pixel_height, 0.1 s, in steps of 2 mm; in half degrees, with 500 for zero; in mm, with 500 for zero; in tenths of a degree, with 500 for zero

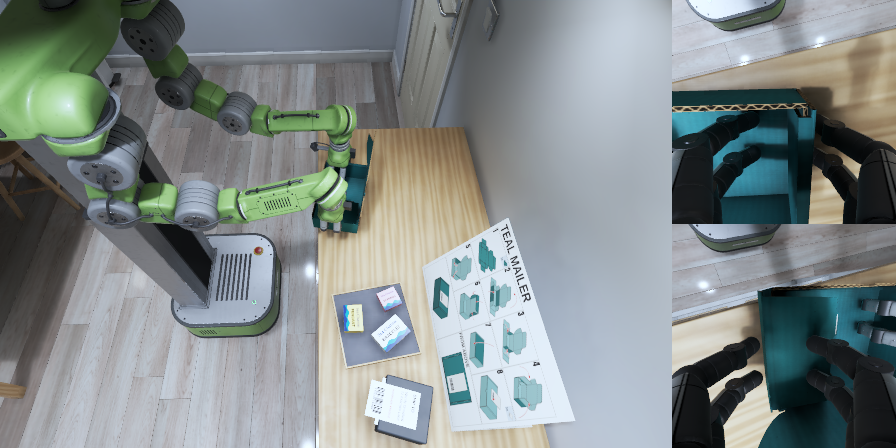R -9 937 588, 6 95 31, 18 -32 93, 42, tips 18 -30 147, 18 29 147, -18 30 146, -18 -30 147. L 8 998 785, 1 100 4, 22 -4 97, 45, tips 18 30 147, 18 -31 147, -18 -30 146, -18 30 147. Base. Camera 1867, 0 86 51, 100 1 0

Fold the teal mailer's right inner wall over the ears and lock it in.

R332216455497500501501t500500500i500500500m500500500r500500500 L338176427503499500510t500500500i500490504m500498502r500500500 B500500500
